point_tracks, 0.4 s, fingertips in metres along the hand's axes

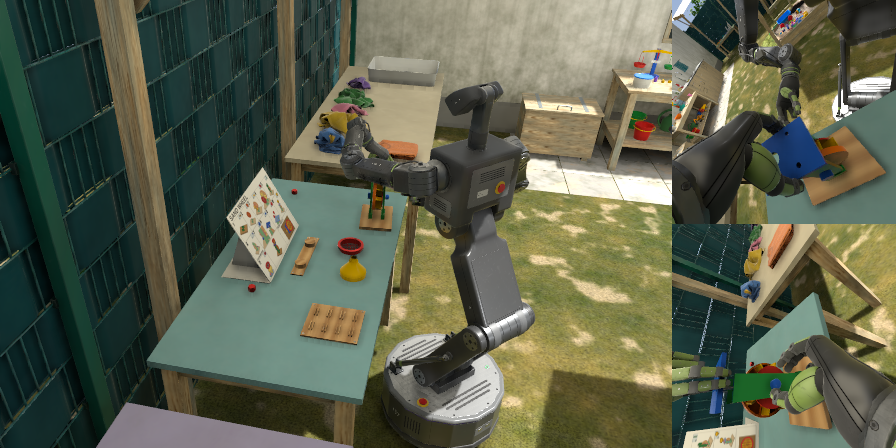R 295 -137 2431, -99 -8 9, 9 -2 100, 33, tips 15 23 124, 24 71 126, 7 71 125, -10 40 66, -22 39 59. L 182 -221 2413, -2 84 55, -99 -8 8, 78, tips 15 -2 124, 23 -95 126, 6 -95 125, -10 -43 56, -22 -42 50. Base. Camera 1282, 2 -85 -52
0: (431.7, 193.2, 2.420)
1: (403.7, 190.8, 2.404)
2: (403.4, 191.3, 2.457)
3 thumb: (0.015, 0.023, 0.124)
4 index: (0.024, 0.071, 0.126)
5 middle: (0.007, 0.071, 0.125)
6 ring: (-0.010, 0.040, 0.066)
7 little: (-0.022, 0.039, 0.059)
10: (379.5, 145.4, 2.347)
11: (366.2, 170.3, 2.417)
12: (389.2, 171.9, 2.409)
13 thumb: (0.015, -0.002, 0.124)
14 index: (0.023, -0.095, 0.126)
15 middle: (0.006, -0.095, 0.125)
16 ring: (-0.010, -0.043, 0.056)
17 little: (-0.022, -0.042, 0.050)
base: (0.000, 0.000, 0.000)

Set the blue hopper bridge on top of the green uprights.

0: (431.7, 193.2, 2.420)
1: (403.8, 190.8, 2.404)
2: (403.4, 191.2, 2.457)
10: (379.6, 146.4, 2.351)
11: (367.9, 171.4, 2.418)
12: (387.4, 172.9, 2.412)
13 thumb: (0.017, -0.026, 0.123)
14 index: (0.023, -0.084, 0.127)
15 middle: (0.007, -0.083, 0.125)
16 ring: (-0.010, -0.044, 0.055)
17 little: (-0.021, -0.041, 0.051)
